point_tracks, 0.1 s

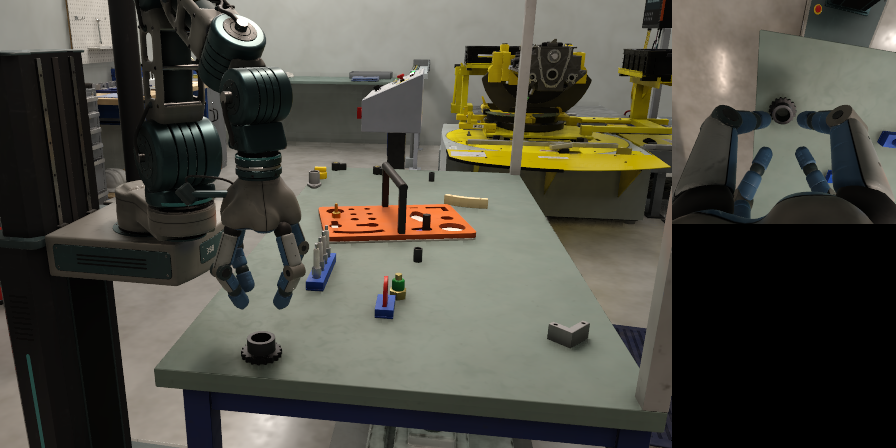R -100 89 833, 0 95 30, 71 -21 67, 54, tips 0 -37 158, 37 0 157, 0 36 158, -37 0 157. Base. Camera 436, 0 -95 -30
0: (259.2, 203.5, 0.797)
1: (240.5, 295.2, 0.808)
2: (283.1, 280.0, 0.858)
3: (0.000, -0.037, 0.158)
4: (0.037, 0.000, 0.157)
5: (0.000, 0.036, 0.158)
6: (-0.037, 0.000, 0.157)
base: (0.000, 0.000, 0.000)

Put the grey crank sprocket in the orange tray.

0: (256.3, 227.8, 0.805)
1: (237.9, 318.4, 0.816)
2: (280.3, 302.1, 0.865)
5: (0.000, 0.037, 0.158)
base: (0.000, 0.000, 0.001)
